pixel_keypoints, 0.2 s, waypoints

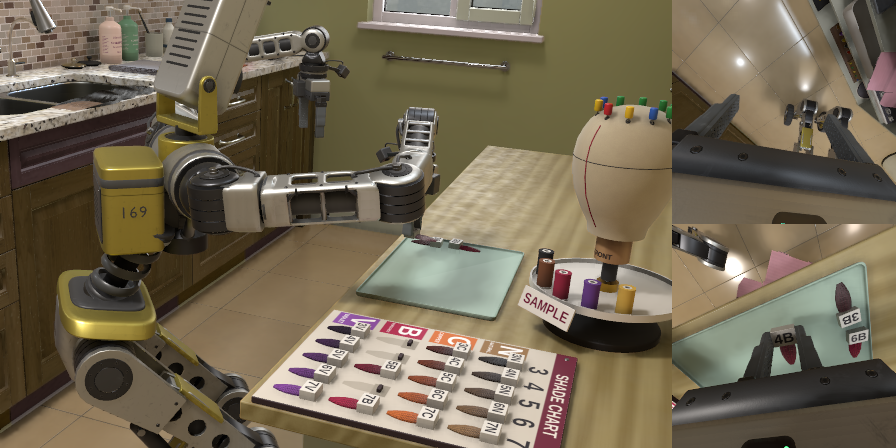R 152 6 1640, -5 95 31, 50 -25 83, 29. L -60 -233 1978, -5 95 31, 35 30 -89, 110. Base. Camera 568, 5 -95 -31

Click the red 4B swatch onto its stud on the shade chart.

R579422465570512474578510457 L477280500 B500500500
